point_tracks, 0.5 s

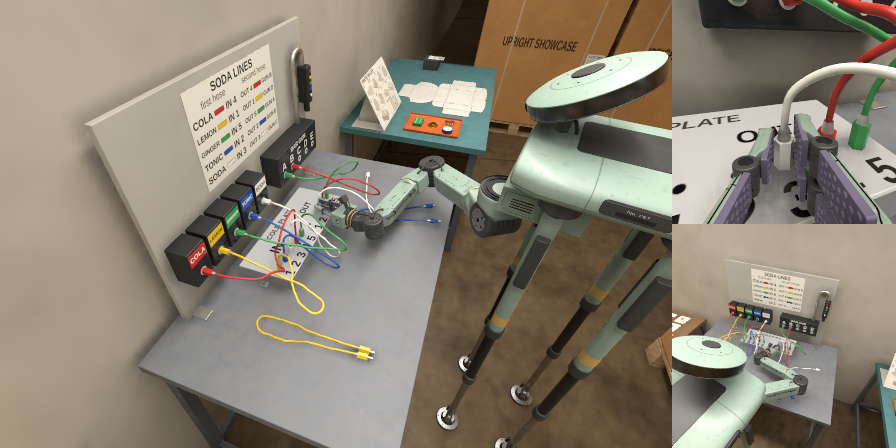R -57 -67 1345, -74 -30 60, 66 -52 55, 16. Base. Camera 915, -1 -75 -66
0: (344.0, 214.4, 1.273)
1: (316.3, 207.4, 1.335)
2: (323.0, 202.6, 1.354)
base: (0.000, 0.000, 0.000)

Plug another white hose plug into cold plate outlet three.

0: (343.8, 213.9, 1.271)
1: (314.9, 207.5, 1.330)
2: (323.6, 201.2, 1.356)
